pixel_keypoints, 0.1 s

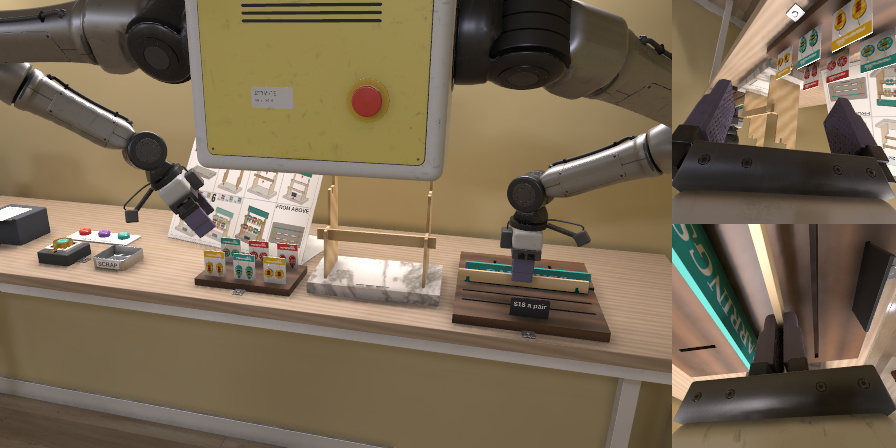R 373 101 1116, 0 94 33, -25 32 -91, 5. L -264 -10 1114, 55 73 39, -23 -32 92, 94. Base. Camera 508, 0 -95 -32

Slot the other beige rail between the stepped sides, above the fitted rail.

R675466479669551478669556482 L328422500
